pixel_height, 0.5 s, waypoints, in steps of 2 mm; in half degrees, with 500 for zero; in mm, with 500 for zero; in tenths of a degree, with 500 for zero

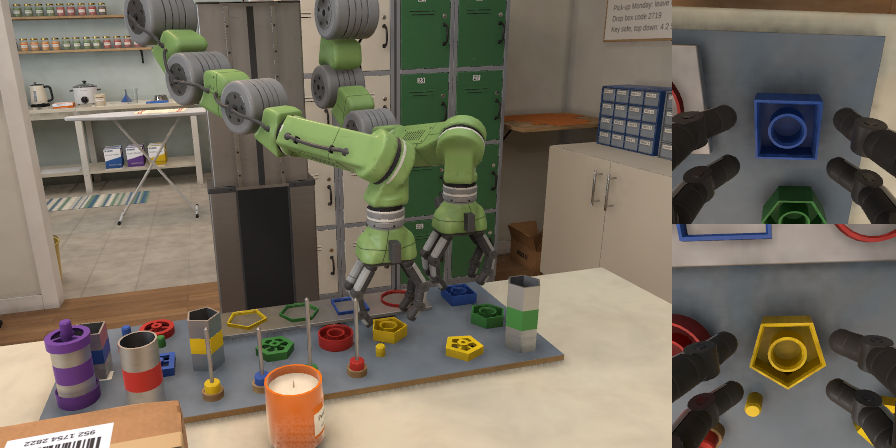R 70 418 855, 0 100 0, 97 0 23, 57, tips 18 -37 147, 18 36 146, -18 36 146, -18 -36 146. L 213 417 987, 0 100 0, 97 0 24, 60, tips 18 38 147, 18 -38 146, -18 -38 146, -18 38 146. Base. Camera 1335, -1 30 96, 100 3 0

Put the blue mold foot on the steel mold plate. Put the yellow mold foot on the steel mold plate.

R388325446500500500501t500500500i500500500m500500500r500500500 L457290446500501500501t500500500i500500500m500500500r500500500 B500500500
